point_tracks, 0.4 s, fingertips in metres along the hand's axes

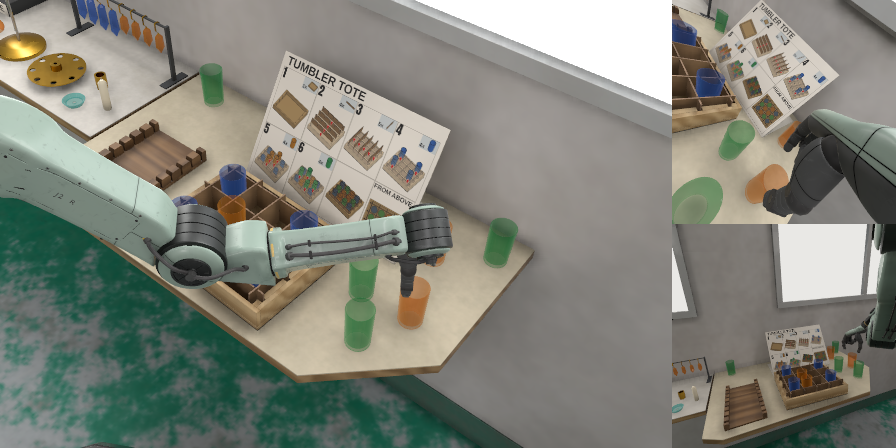R 135 83 1349, -3 70 72, 22 -69 68, 47, tips 20 11 149, 19 101 150, 8 53 90, -13 48 80. Base. Camera 1160, 3 -70 -72
0: (416.7, 222.4, 1.263)
1: (406.7, 282.3, 1.326)
2: (412.5, 255.2, 1.372)
3 thumb: (0.020, 0.011, 0.149)
4 index: (0.019, 0.101, 0.150)
5 middle: (0.008, 0.053, 0.090)
6 ring: (-0.013, 0.048, 0.080)
base: (0.000, 0.000, 0.000)

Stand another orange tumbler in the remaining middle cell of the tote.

0: (424.9, 232.4, 1.269)
1: (414.2, 291.4, 1.333)
2: (420.3, 264.3, 1.378)
4 index: (0.019, 0.102, 0.150)
